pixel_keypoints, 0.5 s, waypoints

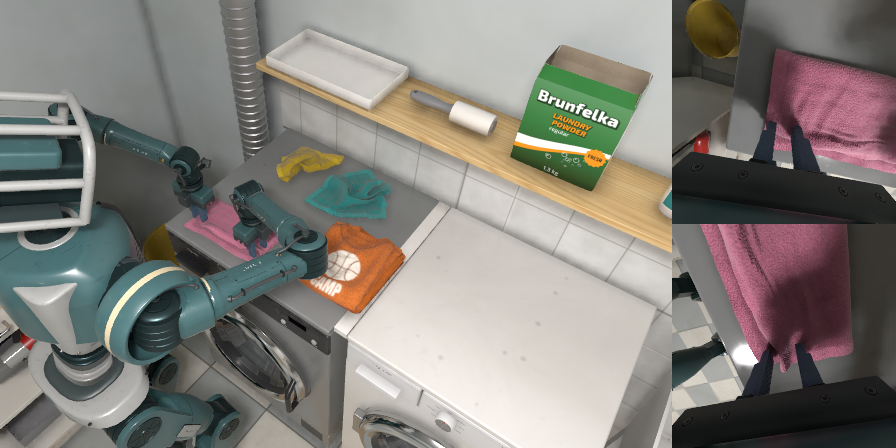R -215 66 1442, -1 66 75, 60 -60 53, 32. L -394 -25 1517, -1 66 75, 84 41 -35, 22. Base. Camera 1998, 1 -66 -75

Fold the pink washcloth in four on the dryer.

R417492500416542502427528499 L356442502 B500500500
